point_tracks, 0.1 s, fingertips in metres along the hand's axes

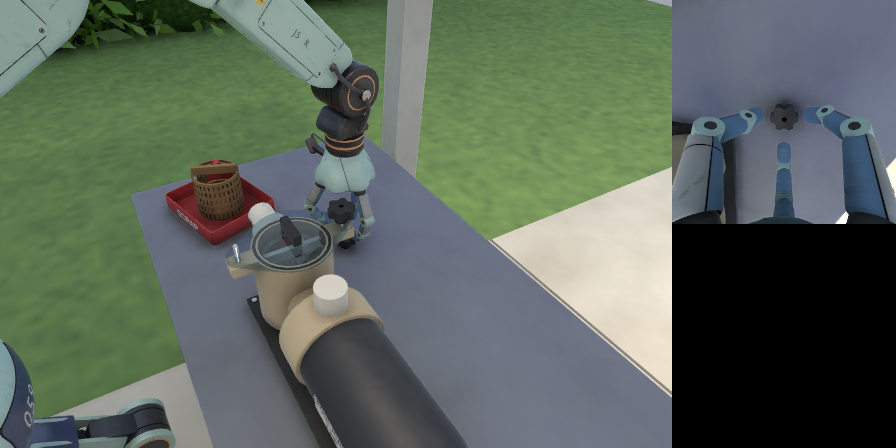R 15 -1 849, 1 78 63, 99 -9 9, 50, tips 0 -33 147, 28 17 147, -29 17 146. Base. Camera 1248, -2 -78 -63
0: (343.7, 163.2, 0.774)
1: (323.6, 224.4, 0.846)
2: (363.8, 220.8, 0.852)
3 thumb: (0.000, -0.033, 0.147)
4 index: (0.028, 0.017, 0.147)
5 middle: (-0.029, 0.017, 0.146)
base: (0.000, 0.000, 0.000)

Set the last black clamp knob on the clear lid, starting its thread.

0: (344.0, 164.7, 0.776)
1: (324.0, 225.6, 0.848)
2: (363.9, 222.0, 0.854)
5 middle: (-0.028, 0.016, 0.146)
